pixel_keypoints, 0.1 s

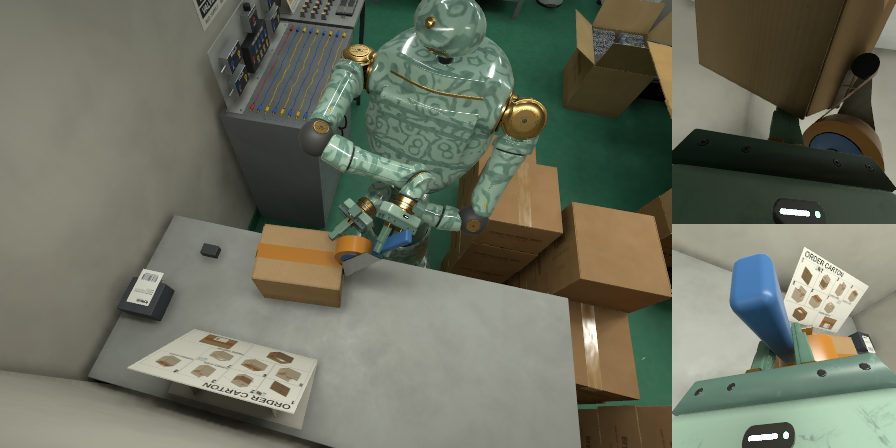R 125 71 921, -45 90 2, -79 -38 -47, 22. L -9 37 1064, -75 63 -19, 65 66 -38, 0. Base. Camera 1148, -2 -49 -87

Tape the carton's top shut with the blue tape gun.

R561476491544538487539535498 L524482505499523508493514511 B500500500
